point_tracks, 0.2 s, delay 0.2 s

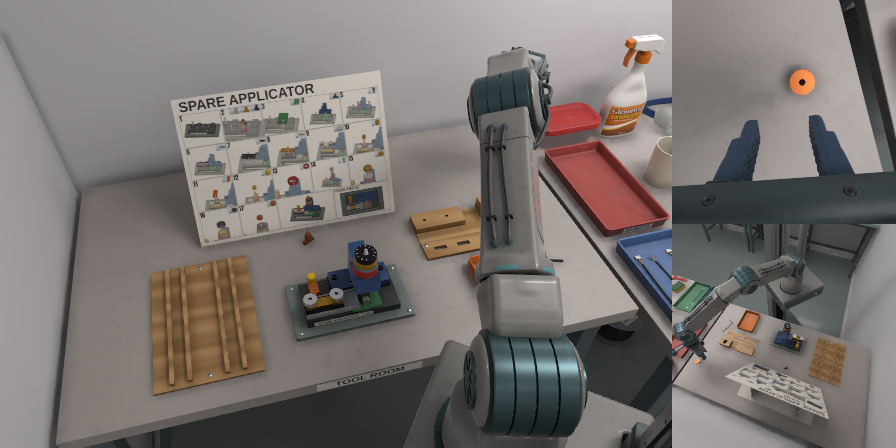R 373 -174 1286, 2 57 82, 100 0 -2, 42. Base. Camera 1677, -2 -69 -72
0: (511.6, 107.3, 1.187)
1: (485.5, 146.4, 1.286)
2: (512.8, 146.3, 1.285)
base: (0.000, 0.000, 0.000)

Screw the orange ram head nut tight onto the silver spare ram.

0: (517.4, 106.6, 1.216)
1: (491.3, 144.3, 1.316)
2: (518.0, 144.2, 1.315)
